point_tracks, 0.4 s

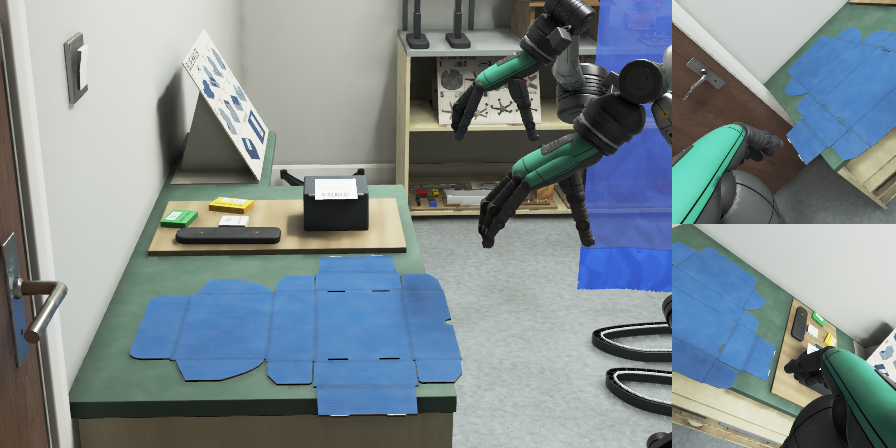R 258 -147 1650, 1 94 35, -99 -4 13, 96, tips 15 -12 123, 21 106 124, 4 106 125, -13 107 122, -28 104 102. L 246 13 1243, 1 94 35, 99 4 -13, 96, tips 15 12 123, 21 -106 124, 4 -106 125, -13 -107 122, -28 -104 102. Base. Camera 682, -1 -94 -35
0: (498.5, 58.5, 1.608)
1: (531.4, 133.3, 1.642)
2: (458.8, 131.2, 1.657)
3: (0.015, -0.012, 0.123)
4: (0.021, 0.106, 0.124)
5: (0.004, 0.106, 0.125)
6: (-0.013, 0.107, 0.122)
7: (-0.028, 0.104, 0.102)
10: (543.4, 138.6, 1.201)
11: (585.7, 236.0, 1.235)
12: (488.9, 231.8, 1.250)
13: (0.015, 0.012, 0.123)
14: (0.021, -0.106, 0.124)
15: (0.004, -0.106, 0.125)
16: (-0.013, -0.107, 0.122)
17: (-0.028, -0.104, 0.102)
base: (0.000, 0.000, 0.000)

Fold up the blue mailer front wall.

0: (498.1, 58.4, 1.608)
1: (531.1, 133.2, 1.642)
2: (458.5, 131.2, 1.657)
10: (542.9, 138.6, 1.201)
11: (585.3, 236.0, 1.235)
12: (488.5, 231.8, 1.250)
base: (0.063, 0.041, 0.084)
